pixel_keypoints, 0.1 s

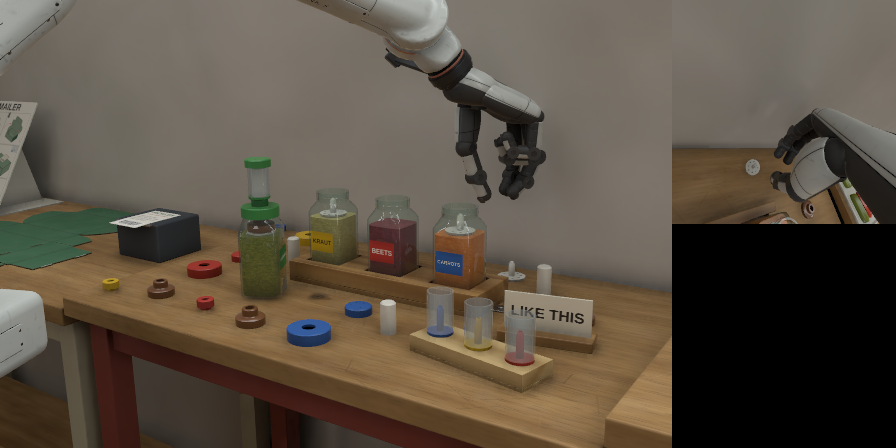R 247 -57 1185, 9 96 27, 94 -17 29, 22, tips 21 44 177, 34 88 178, 9 88 178, -14 57 94, -30 56 84. Base. Camera 393, -3 -97 -24

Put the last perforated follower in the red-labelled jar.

R662346518652463518680457513t500500500i500500500m500500500r500500500l500500500 B500500500
